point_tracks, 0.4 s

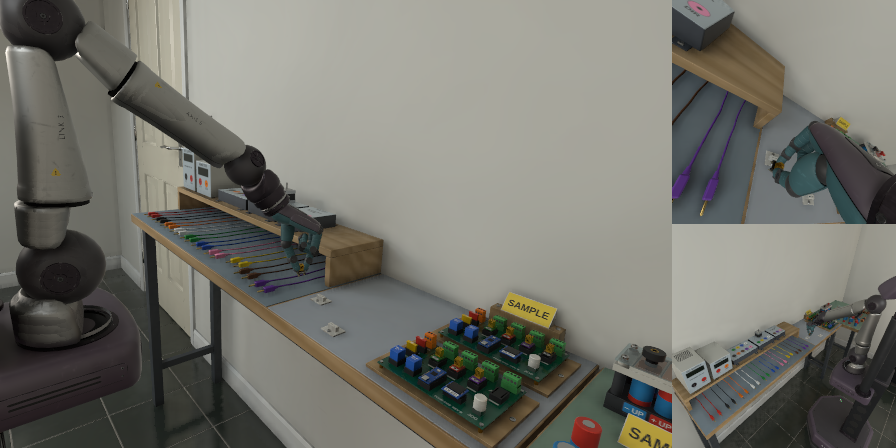R -71 86 854, 0 99 17, 92 -6 38, 0, tips 16 36 124, 17 55 125, 7 45 63, -11 43 56, -22 42 51. Base. Camera 375, 6 -97 -24
0: (300.4, 207.0, 0.834)
1: (296.4, 264.4, 0.850)
2: (305.5, 263.5, 0.858)
3: (0.016, 0.036, 0.124)
4: (0.017, 0.055, 0.125)
5: (0.007, 0.045, 0.063)
6: (-0.011, 0.043, 0.056)
7: (-0.022, 0.042, 0.051)
base: (0.000, 0.000, 0.000)

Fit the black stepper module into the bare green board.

0: (350.1, 220.5, 0.752)
1: (341.1, 284.3, 0.762)
2: (351.8, 284.8, 0.763)
3: (0.018, 0.048, 0.120)
4: (0.019, 0.043, 0.121)
5: (0.007, 0.045, 0.062)
6: (-0.011, 0.043, 0.055)
7: (-0.022, 0.041, 0.051)
